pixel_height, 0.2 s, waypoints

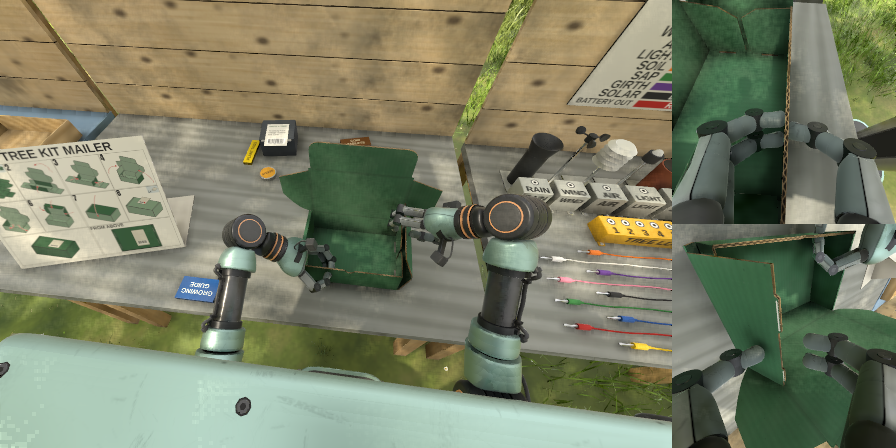R 149 504 325, -54 75 39, -78 -61 10, 38, tips 0 -28 130, 12 27 131, -12 27 131. L -10 608 263, 75 66 -8, -11 1 -99, 0, tips 0 10 128, 12 -5 130, -12 -6 129. Base. Head 7 56. Camera 661, 0 83 56, 100 0 0

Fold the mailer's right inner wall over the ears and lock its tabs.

R425229158500501495493t500502499i500494500m500494500 L330273044499500501500t500487492i500512494m500509495 B500500500 E499500
